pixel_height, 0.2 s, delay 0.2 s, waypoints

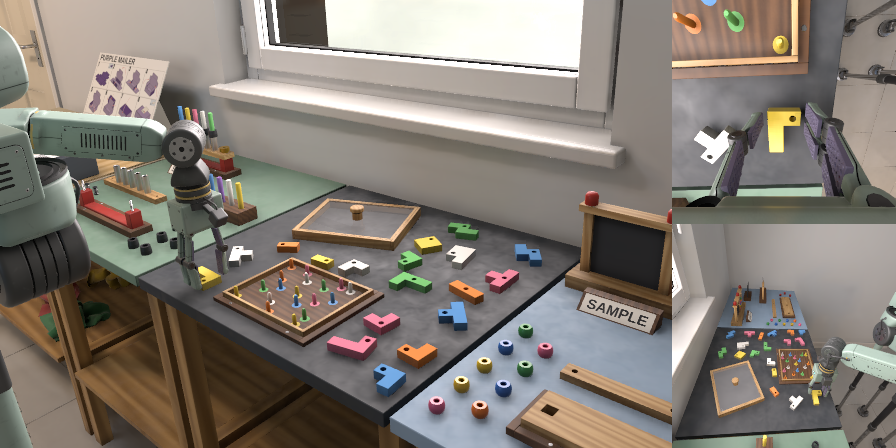R -282 560 1102, 0 100 0, -73 0 -68, 53. Base. Camera 590, -3 40 92, 100 8 0

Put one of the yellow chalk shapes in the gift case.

R206271028500501500485 B500500500
